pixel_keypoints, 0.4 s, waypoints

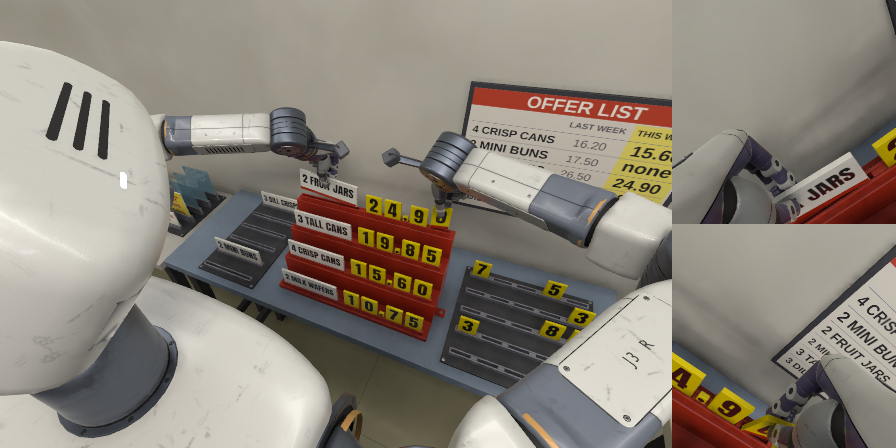R 228 -34 750, 10 70 71, 44 -67 60, 2, tips 14 36 126, 24 51 126, 6 55 125, -10 42 59, -21 40 54. L -18 -107 851, 6 67 74, -44 68 -58, 1, tips 15 -37 124, 23 -52 126, 5 -53 125, -10 -43 56, -22 -42 51. Base. Camera 1571, -8 -73 -67

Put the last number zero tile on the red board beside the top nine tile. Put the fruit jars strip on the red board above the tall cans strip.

R611404507603478505606471499t502510497i499498499m500497499r500499501l500499501 L486375506491438507493433503t503484494i498511496m500508496r500501500l500500500
